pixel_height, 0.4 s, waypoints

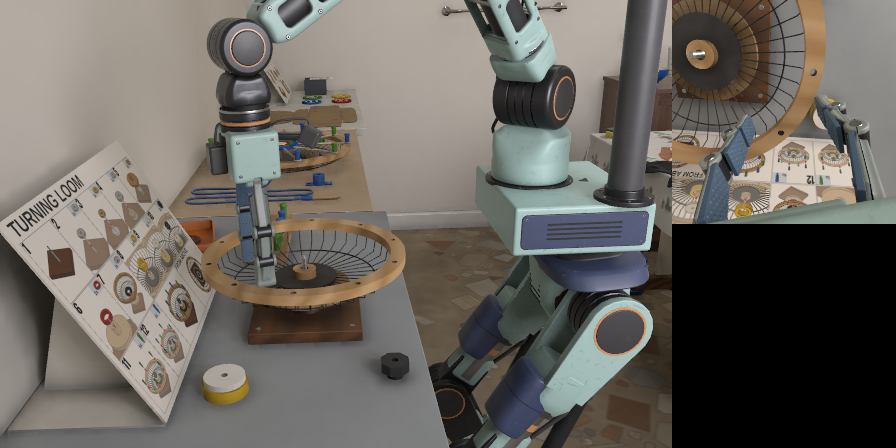R -119 338 809, 0 100 1, 34 1 -94, 76. Base. Camera 487, -1 34 94, 100 3 0

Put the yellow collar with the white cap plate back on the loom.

R225296127499490501500 B500500500
